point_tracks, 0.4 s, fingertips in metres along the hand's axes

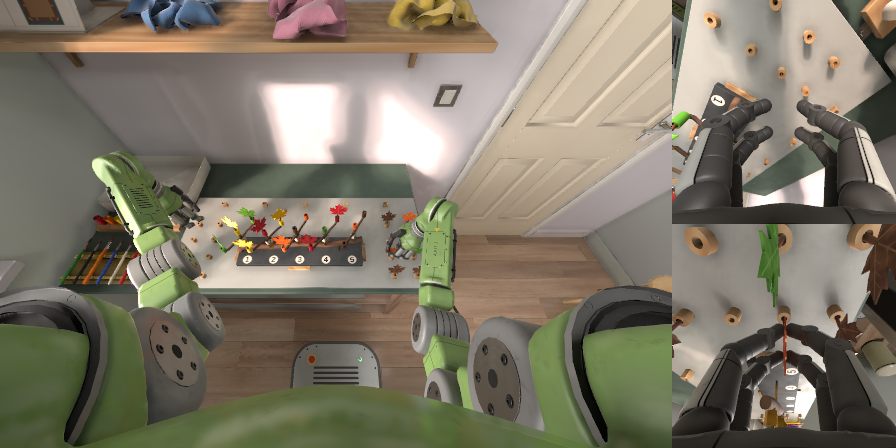R 212 98 823, -31 51 80, 0 84 -54, 0, tips 18 -5 147, 18 9 146, -18 7 147, -18 -7 147. L -495 -27 780, 17 43 89, -59 -68 44, 27, tips 19 21 147, 18 -22 147, -18 -21 147, -18 21 147. Base. Head 0 57. Camera 1625, 0 -54 -84
0: (411.7, 234.3, 0.727)
1: (392.2, 247.2, 0.828)
2: (393.0, 252.1, 0.818)
3 thumb: (0.018, -0.005, 0.147)
4 index: (0.018, 0.009, 0.146)
5 middle: (-0.018, 0.007, 0.147)
6 ring: (-0.018, -0.007, 0.147)
10: (163.6, 197.0, 0.673)
11: (190.7, 210.9, 0.790)
12: (194.9, 219.9, 0.769)
13 thumb: (0.019, 0.021, 0.147)
14 index: (0.018, -0.022, 0.147)
15 middle: (-0.018, -0.021, 0.147)
16 ring: (-0.018, 0.021, 0.147)
base: (0.000, 0.000, 0.000)
head: (0.000, 0.995)

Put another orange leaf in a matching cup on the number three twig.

0: (412.0, 233.9, 0.725)
1: (392.4, 246.9, 0.826)
2: (393.1, 251.8, 0.816)
3 thumb: (0.018, 0.001, 0.143)
4 index: (0.018, 0.001, 0.142)
5 middle: (-0.018, -0.005, 0.141)
6 ring: (-0.018, 0.004, 0.141)
10: (163.7, 197.0, 0.673)
11: (190.7, 210.8, 0.790)
12: (194.9, 219.9, 0.769)
16 ring: (-0.018, 0.022, 0.147)
head: (-0.001, 0.996)
